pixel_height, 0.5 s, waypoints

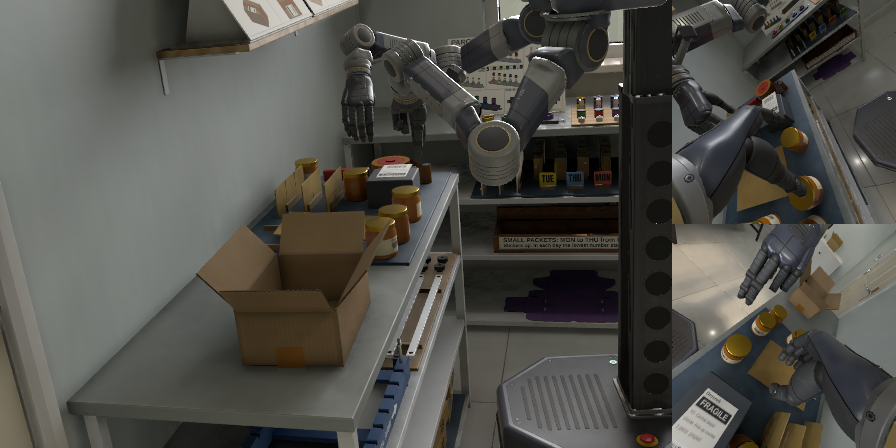R 29 454 1925, 0 100 0, -9 0 -100, 38, tips 15 20 125, 21 74 126, 4 73 125, -13 73 122, -27 75 110. L 136 455 1764, 0 100 0, -10 0 -99, 96, tips 15 13 123, 24 -106 124, 7 -106 125, -10 -40 69, -21 -39 62. Base. Camera 668, -4 33 94, 99 11 0

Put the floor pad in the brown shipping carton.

R367132214500500500558t499467498i502531499m502533500r503467446l507464454 L418144213500500500499t500500500i500500500m500500500r500499497l500500497 B500500500
